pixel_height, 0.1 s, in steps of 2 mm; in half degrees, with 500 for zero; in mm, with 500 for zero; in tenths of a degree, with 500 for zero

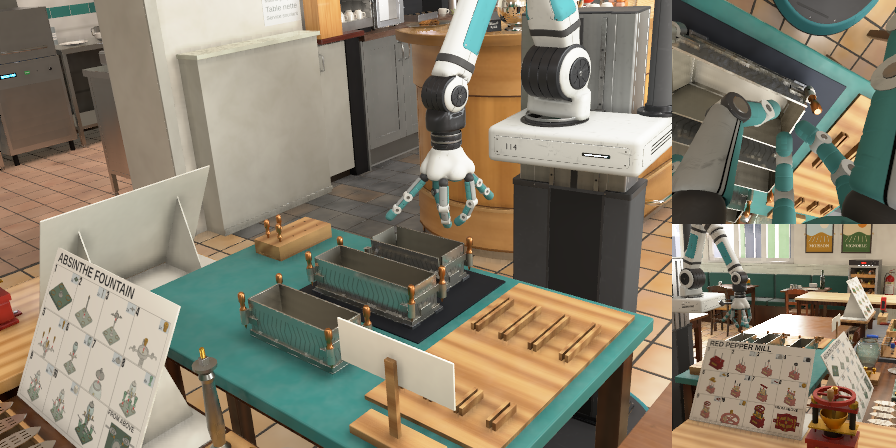R 182 524 1313, 0 100 0, 31 0 -95, 23, tips 0 -20 147, 113 -37 129, 12 16 146, -11 16 147, -113 -37 129. Base. Camera 1497, -3 37 93, 100 9 0

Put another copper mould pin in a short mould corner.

R420214487500510500501t500500500i500500500m500500500r500500500l500500500 B500500500
